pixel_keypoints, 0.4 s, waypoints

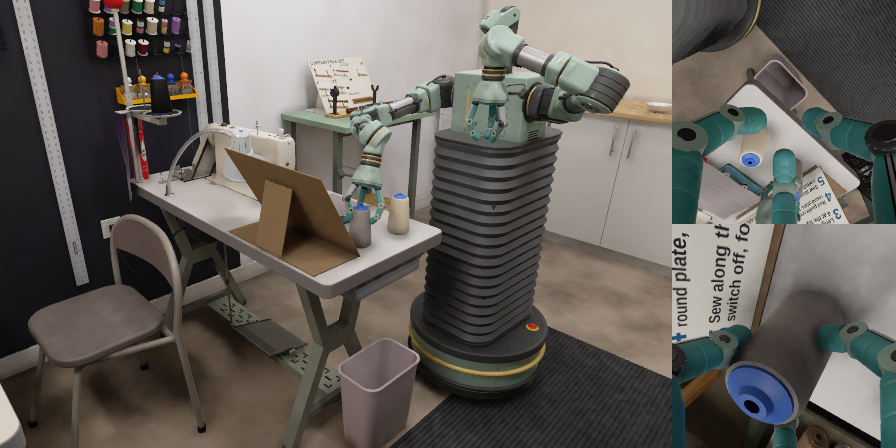R 70 -20 1434, -19 98 4, 81 13 57, 55, tips 0 -34 146, 30 17 146, -32 20 147. L 413 -243 1363, -1 92 39, 51 34 -79, 30, tips 0 24 146, 20 -11 146, -20 -11 147. Base. Camera 1384, 1 -92 -39

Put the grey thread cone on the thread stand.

R532349472515407475532415470t500517494i479489492m522485491 L653301500655370498640365502t500499500i500500500m499500500
